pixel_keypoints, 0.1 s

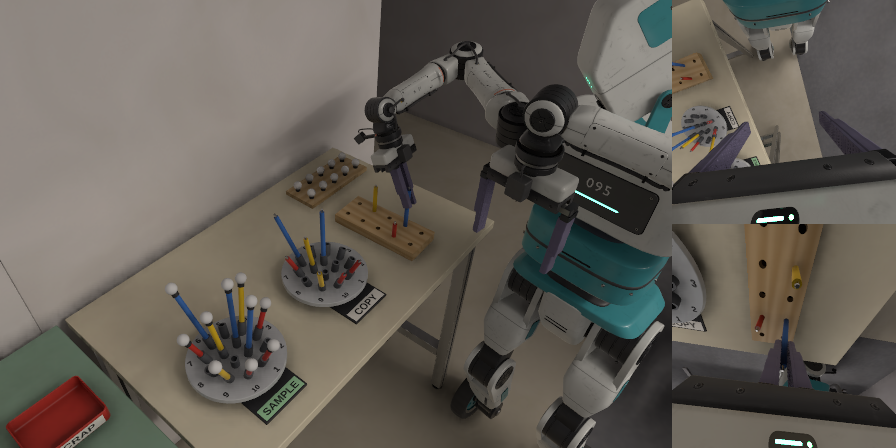R 193 -59 1411, 33 86 40, 62 -51 59, 11. L 307 35 928, 0 76 65, 66 49 -57, 128. Base. Camera 988, 0 -76 -65

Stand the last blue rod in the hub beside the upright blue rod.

R559399495569464497573458493 B500500500
